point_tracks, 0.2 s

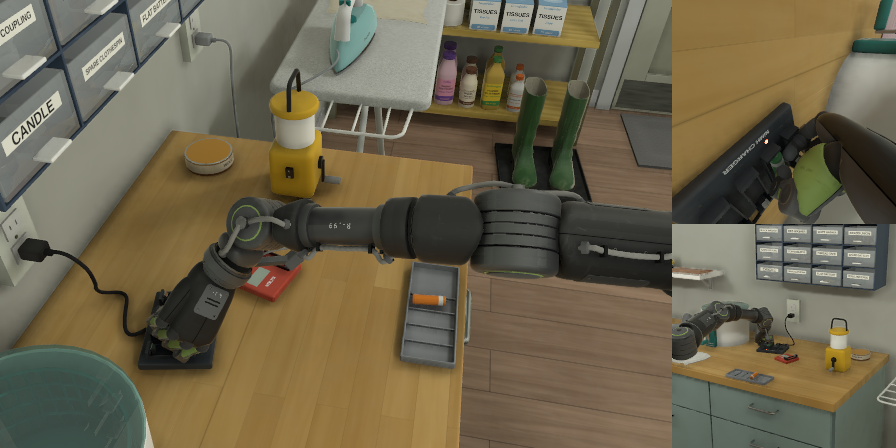R -221 147 864, -67 25 70, -16 87 -47, 1, tips 18 37 98, 22 59 95, 7 50 66, -12 46 60, -25 44 55. Camera 704, 1 -76 -65
0: (222.0, 316.8, 0.780)
1: (176.6, 322.1, 0.869)
2: (172.3, 336.8, 0.859)
3: (0.018, 0.037, 0.098)
4: (0.022, 0.059, 0.095)
5: (0.007, 0.050, 0.066)
6: (-0.012, 0.046, 0.060)
7: (-0.025, 0.044, 0.055)

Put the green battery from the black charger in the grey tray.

0: (221.5, 314.6, 0.780)
1: (175.7, 322.3, 0.867)
2: (171.5, 336.0, 0.858)
3: (0.021, 0.049, 0.089)
4: (0.023, 0.052, 0.092)
5: (0.007, 0.050, 0.064)
6: (-0.012, 0.046, 0.058)
7: (-0.025, 0.044, 0.053)
